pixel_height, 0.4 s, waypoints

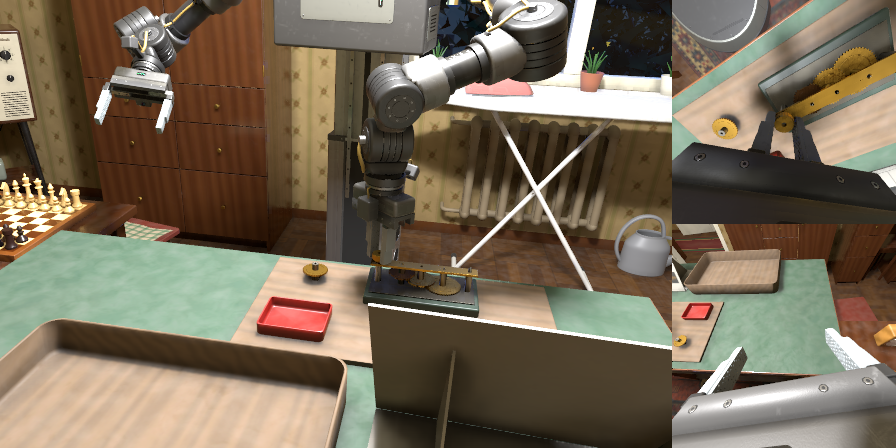R -408 282 1080, -7 60 -80, -99 -13 0, 110. L 90 450 858, 0 100 0, 60 0 -80, 25. Base. Camera 539, 1 42 91, 100 -3 0

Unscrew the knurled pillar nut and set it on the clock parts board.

R129121257 L379252089500408500494 B500500500
